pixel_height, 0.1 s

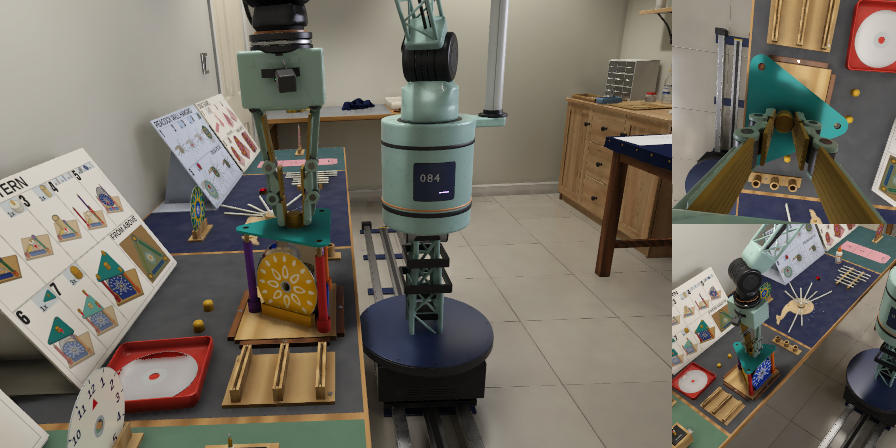R -78 237 736, 0 100 0, -100 0 0, 27. Camera 429, -2 34 94, 100 4 0

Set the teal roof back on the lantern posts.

R293208190500500500474
